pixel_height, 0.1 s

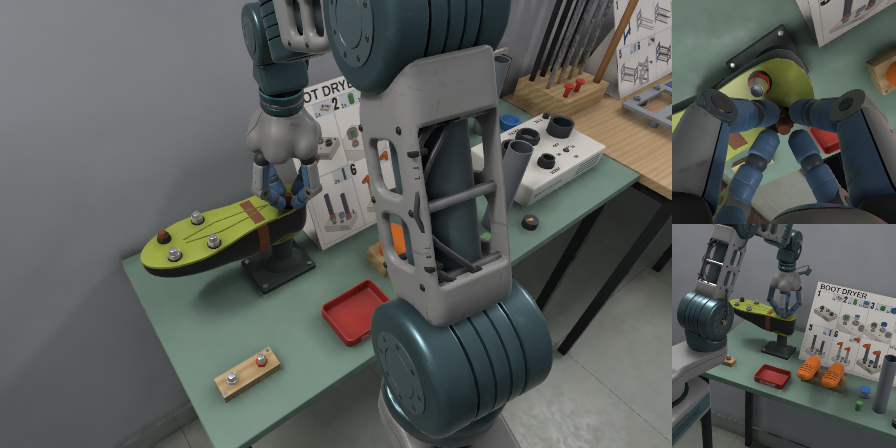R -66 487 550, 0 100 0, 76 0 -65, 19, tips 0 -19 157, 20 0 158, 0 19 157, -19 0 157. Base. Camera 677, 2 71 70, 100 -2 0

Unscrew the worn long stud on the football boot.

R287193191500499500498t500502500i497500499m500498500r502500500 B500500500
